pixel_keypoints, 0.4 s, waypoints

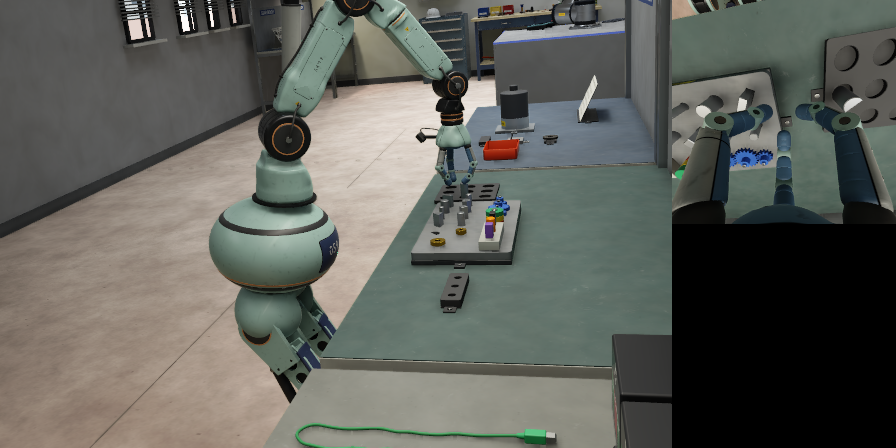R 320 -121 2021, 10 95 29, 81 -24 53, 32, tips 0 -24 146, 21 12 146, -21 12 147. Base. Camera 572, -11 -95 -29

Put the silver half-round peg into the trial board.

R618362520617428518623422522t500500500i500500500m500500500
